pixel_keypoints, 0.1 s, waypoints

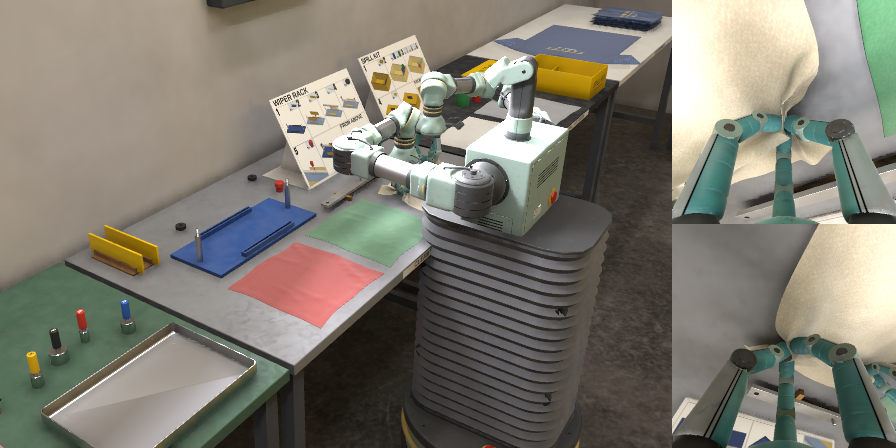R 302 -213 2378, 0 88 47, -57 39 -73, 5, tips 0 1 144, 12 9 144, -11 10 144. L 204 -103 2273, 0 88 47, -57 39 -73, 3, tips 0 9 143, 9 -5 142, -8 -5 141. Base. Camera 1822, 0 -88 -48

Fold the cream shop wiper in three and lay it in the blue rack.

R594348500594398501590403498t500519487i479486485m521484484 L566395501564450502566448499t500485491i481511487m517511488 B500499500
